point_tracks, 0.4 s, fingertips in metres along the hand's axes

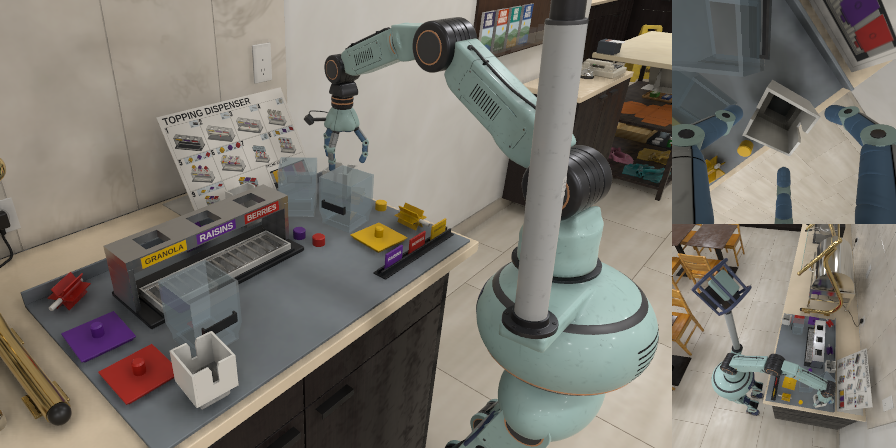R 14 -184 1514, -2 87 48, 41 -44 80, 102, tips 0 -59 147, 51 29 147, -51 29 147. Base. Camera 698, 1 -87 -49
0: (341.0, 116.1, 1.456)
1: (331.1, 165.1, 1.466)
2: (348.6, 150.4, 1.563)
3 thumb: (0.000, -0.059, 0.147)
4 index: (0.051, 0.029, 0.147)
5 middle: (-0.051, 0.029, 0.147)
base: (0.000, 0.000, 0.000)

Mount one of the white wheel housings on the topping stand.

0: (341.1, 123.0, 1.465)
1: (331.2, 171.7, 1.474)
2: (348.6, 156.7, 1.572)
4 index: (0.051, 0.030, 0.146)
